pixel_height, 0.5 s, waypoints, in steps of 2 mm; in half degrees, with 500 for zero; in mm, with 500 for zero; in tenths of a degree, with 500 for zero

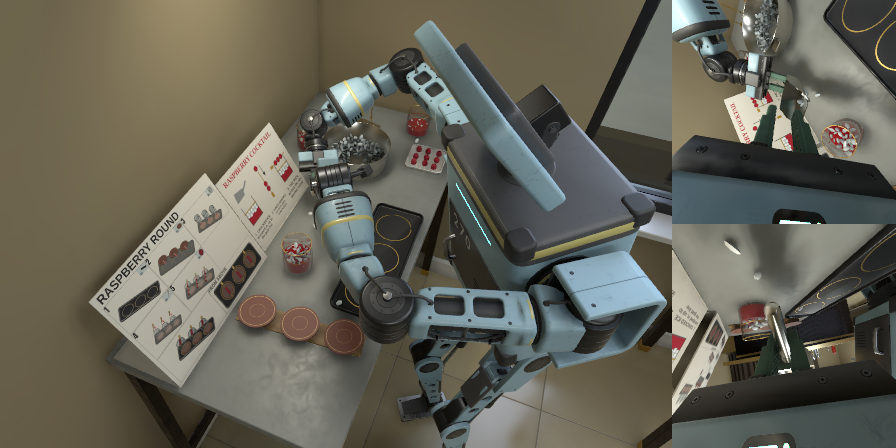R -31 991 1030, 11 54 -83, 99 0 13, 15. L -15 855 925, -9 69 71, 9 72 -69, 22. Base. Camera 1970, 1 74 68, 100 -1 0

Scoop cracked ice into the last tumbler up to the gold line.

R320193489501499500485 L325182558 B499500500
